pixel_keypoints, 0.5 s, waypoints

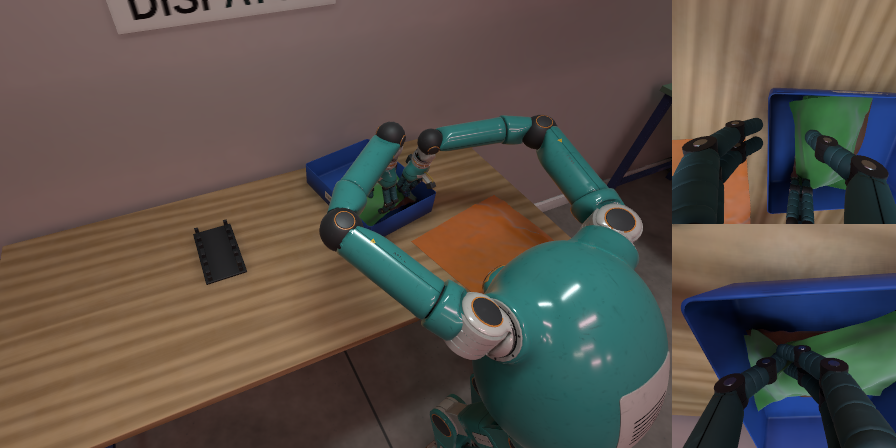R 232 -110 1353, -14 52 84, -83 41 -39, 0, tips 0 -6 146, 12 0 145, -12 5 148. L 121 -68 1196, -6 63 77, -56 -66 50, 46, tips 0 32 146, 12 -31 147, -12 -31 147. Base. Camera 977, 1 -69 -72

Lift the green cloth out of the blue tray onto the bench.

R574358452568401452563404451t500513494i500495498m500486494 L546419500534454498546474502t500501499i500499500m500500500 B500500500
